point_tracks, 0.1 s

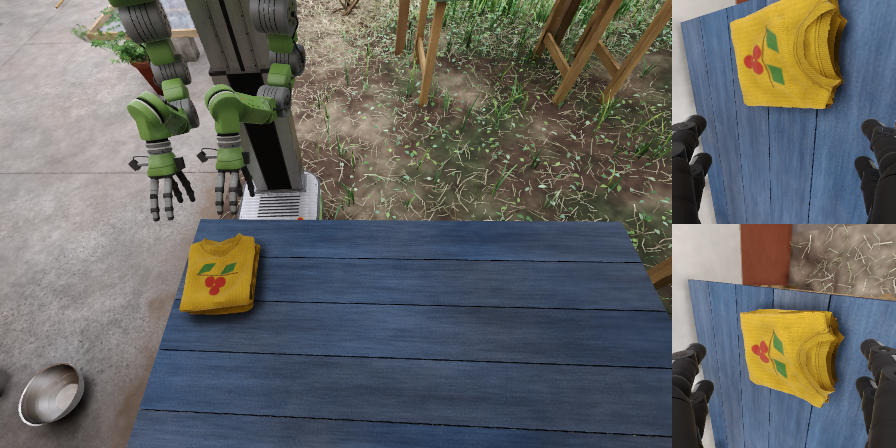R -448 -49 937, 8 92 38, -1 -38 92, 126, tips 18 -74 147, 18 74 147, -18 74 147, -18 -74 147. L -275 -65 934, 2 92 38, 9 -38 92, 126, tips 19 74 147, 18 -74 147, -18 -74 146, -18 74 146. Base. Camera 1750, -6 -55 -83
0: (162.7, 162.7, 0.891)
1: (162.3, 214.7, 0.869)
2: (185.0, 197.2, 1.004)
3: (0.018, -0.074, 0.147)
4: (0.018, 0.074, 0.147)
5: (-0.018, 0.074, 0.147)
6: (-0.018, -0.074, 0.147)
10: (230.3, 156.5, 0.888)
11: (245.0, 191.8, 1.001)
12: (226.1, 208.6, 0.867)
13: (0.019, 0.074, 0.147)
14: (0.018, -0.074, 0.147)
15: (-0.018, -0.074, 0.146)
16: (-0.018, 0.074, 0.146)
base: (0.000, 0.000, 0.000)

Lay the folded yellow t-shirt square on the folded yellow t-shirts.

0: (158.3, 159.6, 0.870)
1: (158.7, 213.0, 0.852)
2: (182.0, 194.1, 0.986)
4: (0.018, 0.073, 0.147)
5: (-0.018, 0.073, 0.147)
6: (-0.018, -0.073, 0.147)
10: (228.6, 153.2, 0.867)
11: (244.2, 188.7, 0.982)
12: (224.8, 206.8, 0.849)
14: (0.018, -0.074, 0.146)
